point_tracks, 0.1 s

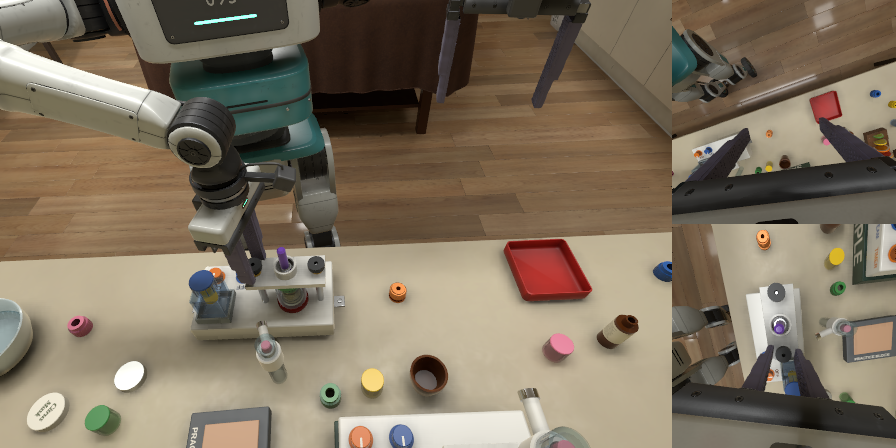R -138 67 608, 4 65 76, -23 74 -63, 38. L 229 -193 552, 4 65 75, 99 10 -14, 128. Base. Camera 663, -4 -65 -76
0: (233.0, 215.1, 0.517)
1: (257.7, 249.9, 0.627)
2: (244.6, 278.7, 0.590)
10: (514.8, 5.2, 0.462)
11: (541.2, 96.1, 0.542)
12: (437.8, 91.1, 0.562)
base: (0.000, 0.000, 0.000)

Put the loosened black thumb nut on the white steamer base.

0: (233.1, 215.1, 0.517)
1: (256.3, 253.1, 0.622)
2: (246.3, 275.1, 0.594)
10: (514.8, 5.4, 0.462)
11: (541.2, 96.3, 0.542)
12: (437.8, 91.2, 0.563)
